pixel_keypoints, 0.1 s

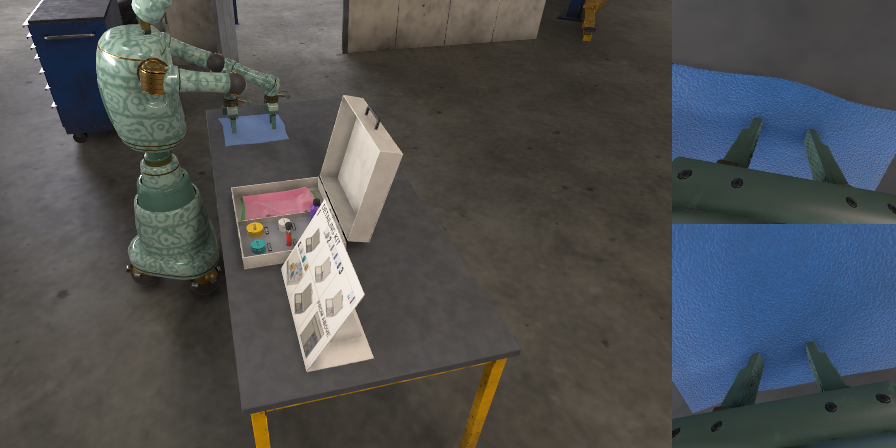R -500 -470 2456, -3 80 60, 25 59 -77, 53. L -314 -498 2499, -2 79 61, 26 59 -76, 53. Base. Camera 1160, 1 -79 -61

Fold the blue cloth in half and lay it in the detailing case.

R395322501397352501398361501 L435317501438355501435346501
